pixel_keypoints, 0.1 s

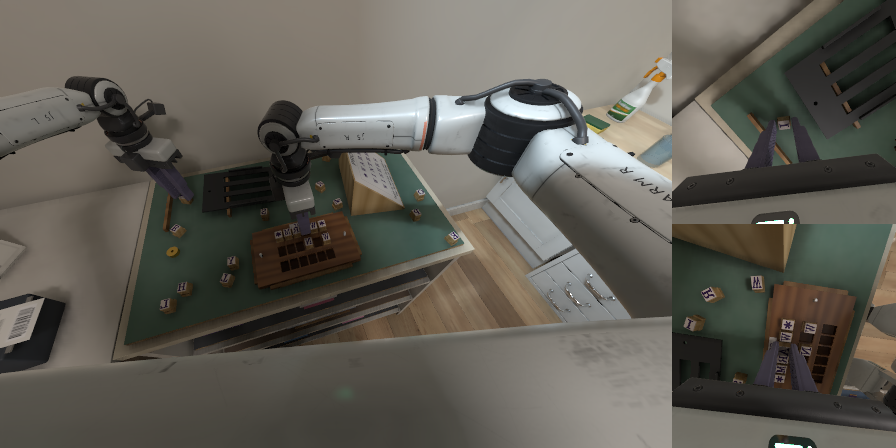R -79 2 550, 0 56 83, 29 79 -53, 20. L -425 -83 616, 0 56 83, 99 14 -9, 29. Base. Head -5 56. Camera 511, 0 -56 -83

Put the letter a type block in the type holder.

R461457518467496511469512518 L318405511355457509339454509
